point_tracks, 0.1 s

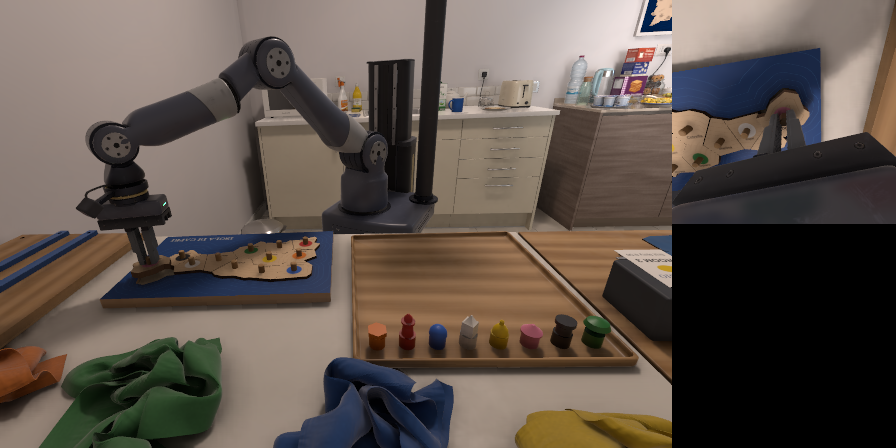R -371 65 655, 5 91 40, -99 10 -10, 11. Base. Camera 1170, -4 -91 -40
0: (129.5, 198.8, 0.607)
1: (155.5, 255.2, 0.657)
2: (139.4, 256.8, 0.654)
base: (0.000, 0.000, 0.000)

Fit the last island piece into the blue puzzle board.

0: (130.0, 198.9, 0.607)
1: (153.2, 255.6, 0.656)
2: (142.4, 256.7, 0.654)
